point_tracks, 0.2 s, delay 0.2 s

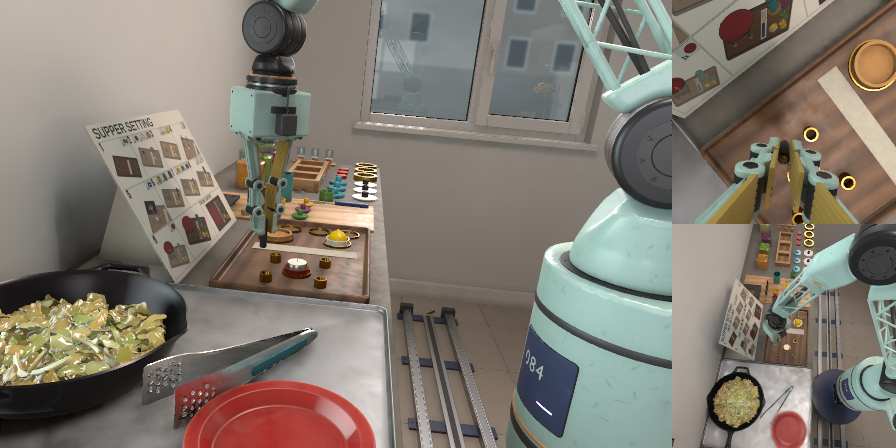R -135 -7 971, -10 95 30, 76 -13 64, 12. Base. Camera 385, 9 -96 -28
0: (266.8, 156.5, 0.935)
1: (255.9, 220.5, 0.961)
2: (270.5, 218.4, 0.981)
base: (0.000, 0.000, 0.000)

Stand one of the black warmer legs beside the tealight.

0: (270.3, 170.0, 0.885)
1: (260.0, 237.3, 0.910)
2: (273.4, 235.2, 0.928)
